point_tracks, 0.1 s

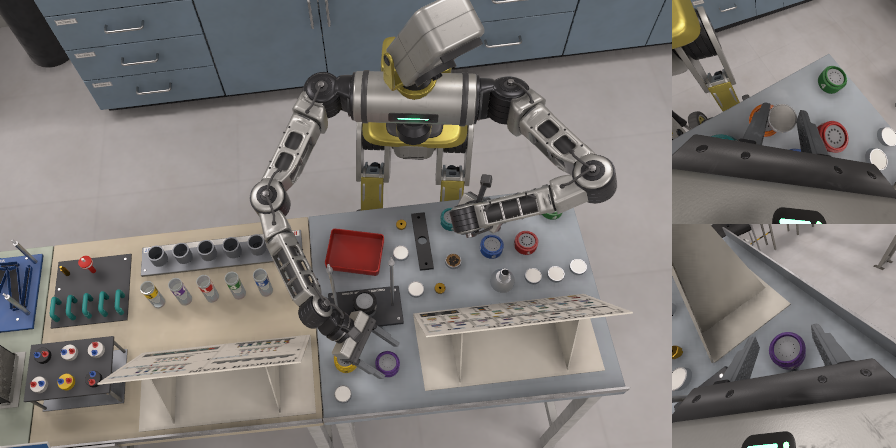R 116 312 1609, 78 56 29, -43 81 -40, 74. L 401 -43 1750, 51 -15 84, 76 53 -37, 38. Base. Camera 1625, -8 -48 -88
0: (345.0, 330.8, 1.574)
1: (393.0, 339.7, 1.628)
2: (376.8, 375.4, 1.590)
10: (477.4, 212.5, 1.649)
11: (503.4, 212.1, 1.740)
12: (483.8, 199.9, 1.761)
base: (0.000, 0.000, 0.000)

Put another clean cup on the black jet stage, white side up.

0: (345.0, 330.8, 1.574)
1: (393.0, 339.7, 1.628)
2: (376.8, 375.5, 1.590)
10: (461.1, 209.6, 1.653)
11: (487.7, 211.9, 1.741)
12: (482.3, 206.1, 1.750)
